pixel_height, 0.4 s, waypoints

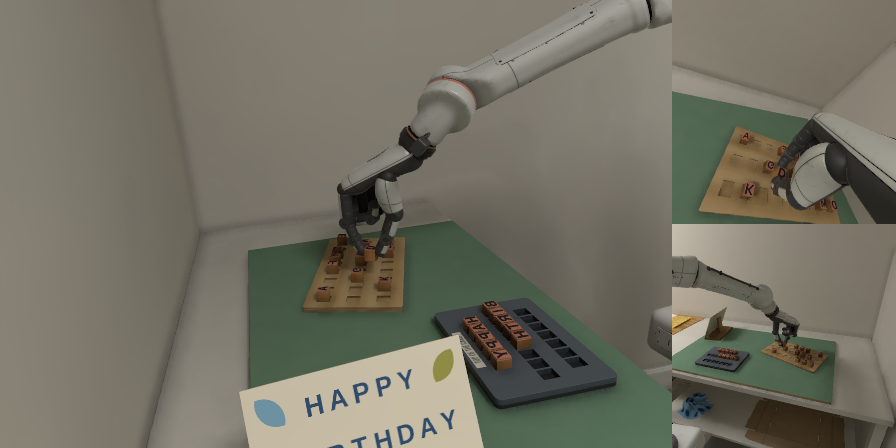R 32 342 823, -4 100 -1, -90 -3 43, 5, tips 21 47 176, 23 83 177, 9 62 95, -14 58 84, -30 58 76. Base. Camera 431, -3 34 94, 100 9 0

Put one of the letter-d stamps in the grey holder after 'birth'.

R387252089496542499495t501516495i502483494m500501495r499501497l500501497 B500500500
